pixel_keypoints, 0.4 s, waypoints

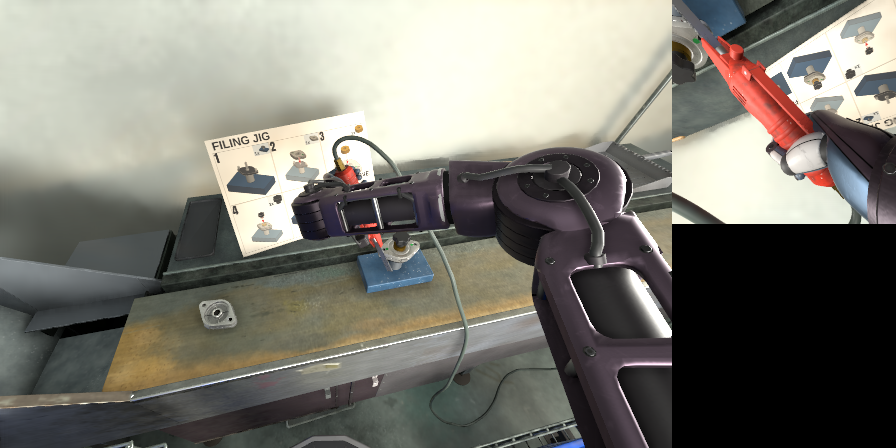R 58 -96 551, 71 -56 43, -49 6 87, 0, tips 32 47 85, 23 46 98, 5 26 78, -7 25 80, -16 32 78. Base. Head 22 45. Camera 573, 0 -71 -71

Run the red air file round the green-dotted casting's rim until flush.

R487476504531424498525427498t504517485i495490496m500499494r500498497l503495494 B500500500 E500500
